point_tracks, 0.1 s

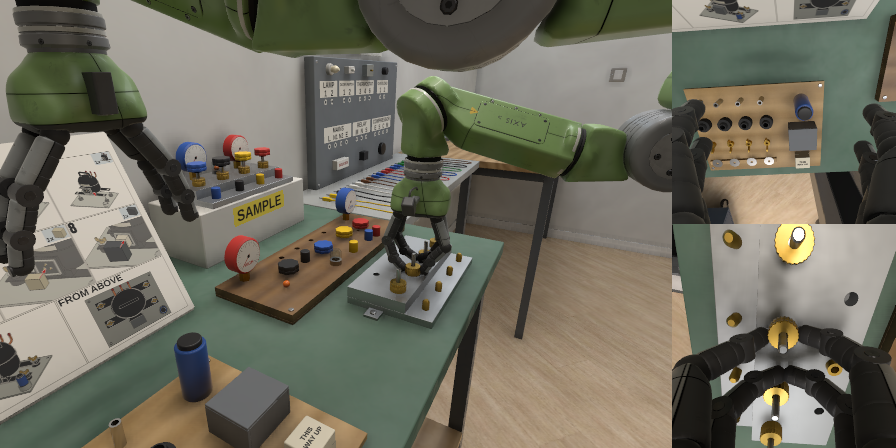R 137 65 670, 0 94 35, -92 -14 37, 21, tips 18 -18 145, 18 18 146, -18 6 141, -18 -6 142. L -214 2 364, 0 94 35, 59 -29 76, 126, tips 18 74 147, 18 -74 147, -18 -74 147, -18 74 147. Base. Camera 323, 0 -94 -35
0: (420.0, 193.3, 0.628)
1: (426.5, 262.5, 0.662)
2: (403.0, 258.4, 0.677)
3: (0.018, -0.018, 0.145)
4: (0.018, 0.018, 0.146)
5: (-0.018, 0.006, 0.141)
6: (-0.018, -0.006, 0.142)
10: (76.4, 89.9, 0.322)
11: (176.6, 205.6, 0.419)
12: (11.9, 252.0, 0.309)
13: (0.018, 0.074, 0.147)
14: (0.018, -0.074, 0.147)
15: (-0.018, -0.074, 0.147)
16: (-0.018, 0.074, 0.147)
base: (0.000, 0.000, 0.000)

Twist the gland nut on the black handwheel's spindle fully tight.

0: (419.7, 193.1, 0.627)
1: (426.4, 262.5, 0.661)
2: (402.4, 258.4, 0.676)
3: (0.018, -0.019, 0.146)
5: (-0.018, 0.006, 0.140)
6: (-0.018, -0.007, 0.141)
10: (75.8, 90.2, 0.322)
11: (176.2, 205.9, 0.419)
12: (11.2, 252.4, 0.308)
